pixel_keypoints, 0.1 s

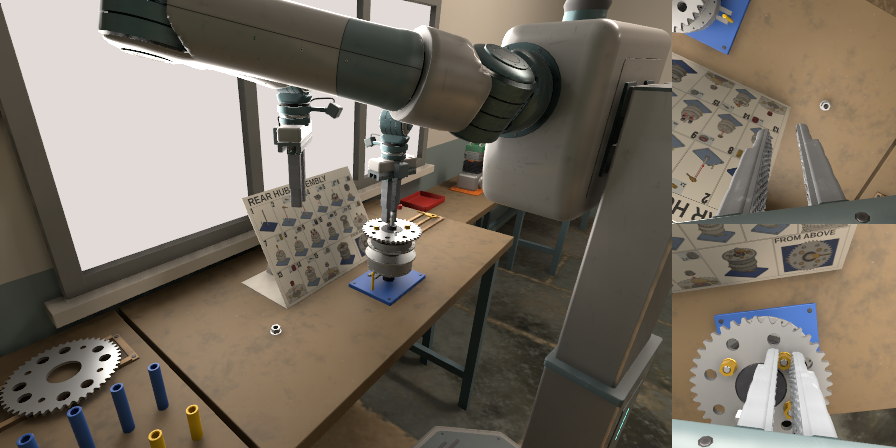R 147 -20 1039, -1 92 40, 84 -21 51, 13. L -84 -56 839, 0 92 40, -11 40 -91, 27. Base. Camera 579, 1 -92 -40

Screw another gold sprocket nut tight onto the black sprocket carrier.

R555425500548488509555488492 L460381500 B500500500
